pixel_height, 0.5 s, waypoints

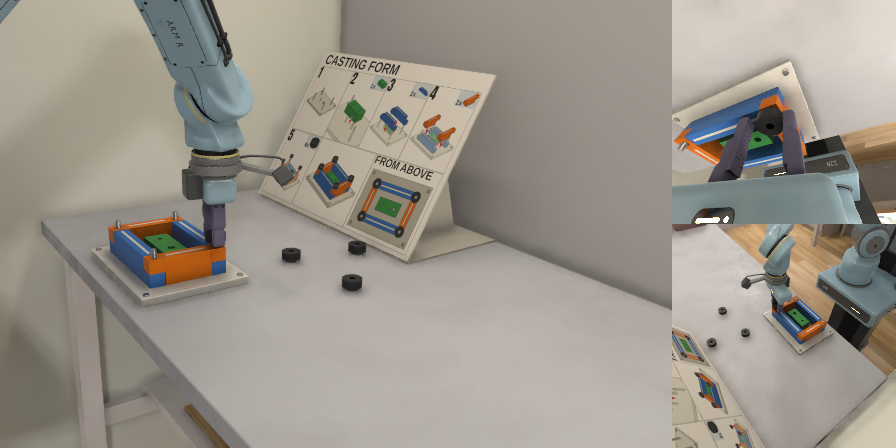R -153 320 897, 0 100 0, 41 0 -91, 36. Camera 390, 1 31 95, 100 -4 0

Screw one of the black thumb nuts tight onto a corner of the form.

R217235071500501500464
